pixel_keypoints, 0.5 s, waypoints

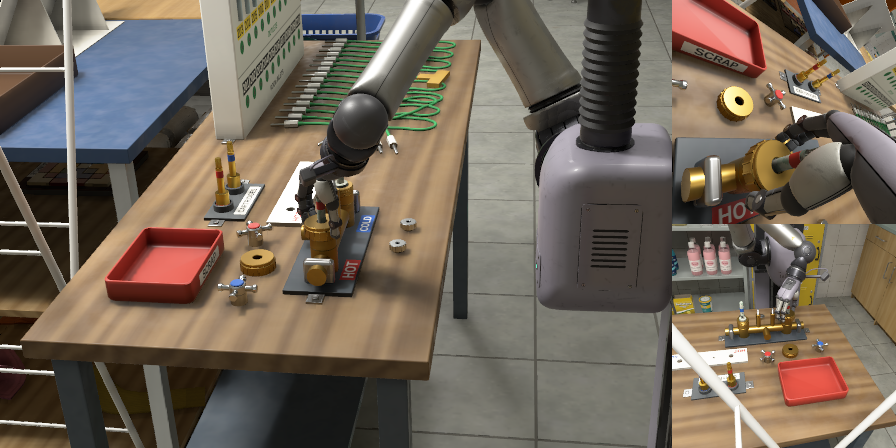R -21 -2 1387, 6 89 44, -54 -34 77, 56, tips 13 5 105, 20 74 105, 5 74 105, -8 34 55. Base. Camera 1495, -6 -89 -44

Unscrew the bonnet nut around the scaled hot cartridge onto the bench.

R479382500492510505479488496t500510500i500494500m500495500r500500499 B500500500
